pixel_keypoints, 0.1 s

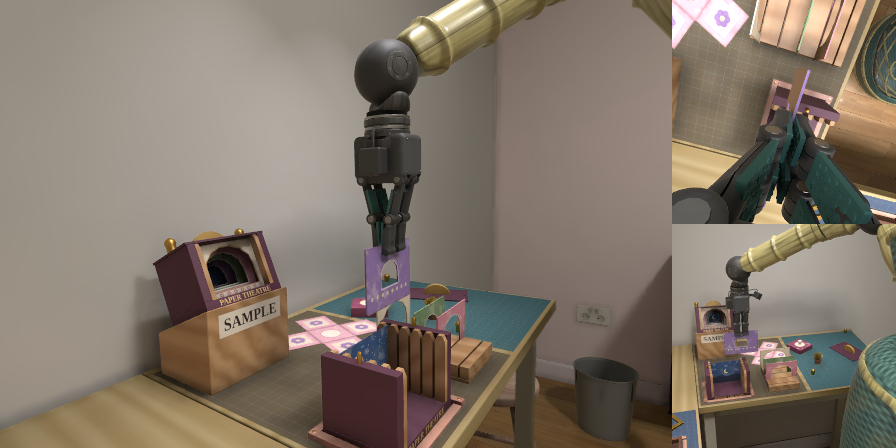R 76 24 593, 3 99 11, 80 4 -59, 1. Camera 317, -3 -99 -11

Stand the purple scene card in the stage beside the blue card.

R542399431538534430549536433
